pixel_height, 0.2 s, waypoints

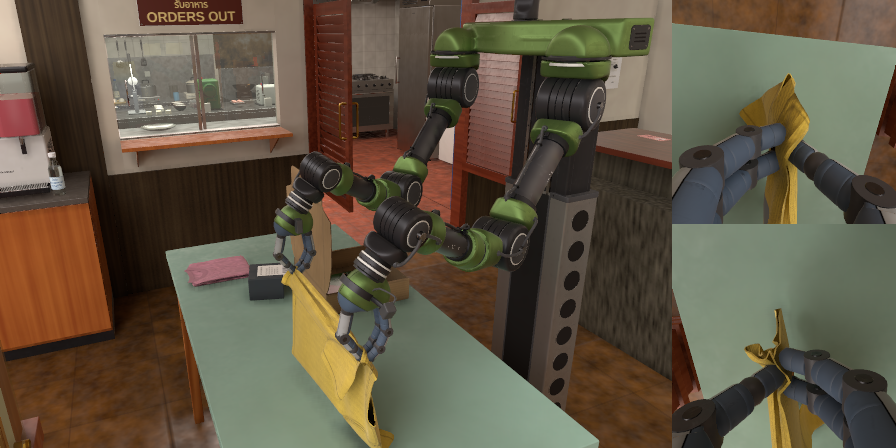R -106 528 1157, 0 100 0, 93 0 38, 0, tips 0 -8 144, 12 5 146, -12 5 146. L 38 528 804, 0 100 0, -92 0 -39, 0, tips 0 9 146, 12 -7 147, -12 -8 147. Base. Camera 805, -1 34 94, 100 2 0

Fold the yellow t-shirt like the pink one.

R292256305500500500500t500525485i500479489m500480490 L360337305500500500500t500471483i500523488m500524487 B500500500
